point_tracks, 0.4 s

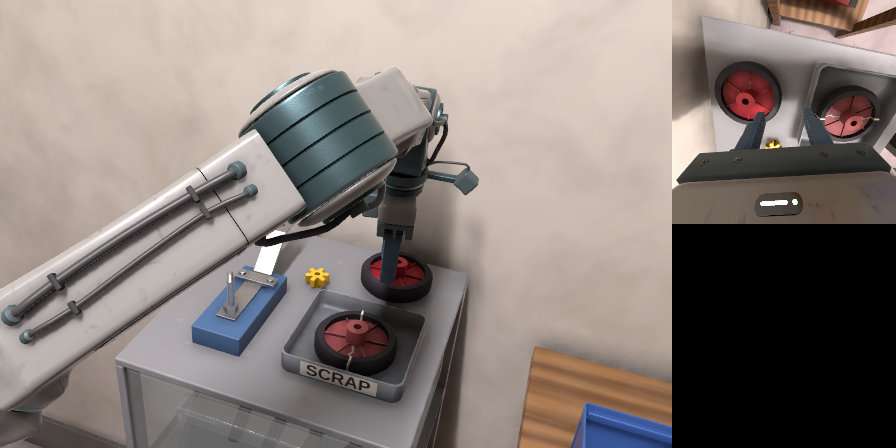R 75 54 938, -8 86 51, -9 50 -86, 52. Camera 1475, 7 -86 -51
0: (398.0, 186.2, 0.877)
1: (388.0, 247.6, 0.969)
2: (386.8, 275.5, 0.907)

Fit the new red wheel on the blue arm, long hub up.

0: (410.0, 171.2, 0.929)
1: (404.4, 231.5, 1.020)
2: (395.3, 255.5, 0.959)
